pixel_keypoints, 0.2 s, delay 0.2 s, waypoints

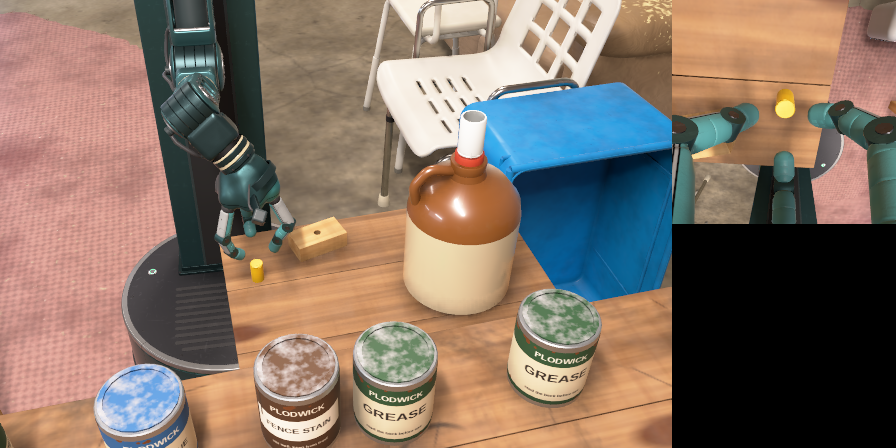R -130 28 1158, 2 77 64, -97 -13 19, 45, tips 0 -32 152, 27 15 152, -26 15 152. Camera 1521, -2 -77 -64

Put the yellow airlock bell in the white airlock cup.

R412461520440552519399543519t500500500i500500500m501500500
